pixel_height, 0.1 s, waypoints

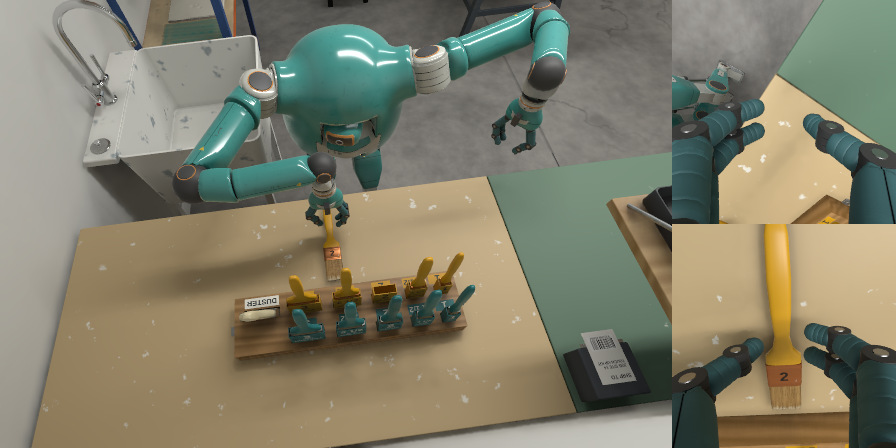R -65 945 520, 2 100 -6, 99 -1 13, 35, tips 0 -27 145, 12 26 147, -12 25 147. L 435 833 687, 0 100 1, 62 1 -78, 33, tips 0 26 145, 12 -25 147, -12 -25 147. Base. Camera 1010, -4 88 47, 100 5 0

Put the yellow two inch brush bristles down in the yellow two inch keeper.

R328225032500500500499t500500500i500500500m500500500 L508143178501501500499t500500500i500500500m500501500 B500500500
